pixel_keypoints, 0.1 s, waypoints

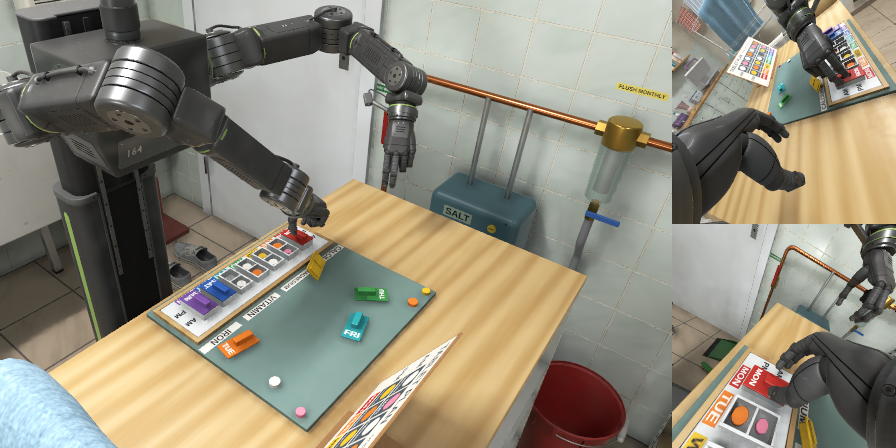R -73 6 1115, -22 67 71, 65 -44 62, 29, tips 13 22 104, 19 57 105, 6 70 108, -9 35 52, -18 33 48. L 115 -106 1169, -5 83 56, 12 -55 82, 51, tips 12 -9 104, 20 -71 105, 5 -74 105, -8 -34 55, -18 -33 50. Base. Camera 699, 5 -82 -57

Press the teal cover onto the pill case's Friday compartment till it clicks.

R476409464457483468471470465t500500500i500500500m499488498r500499501l501500502 L558348500552417492551433508t500487500i500512500m500512500r500500500l500500499 B500500500
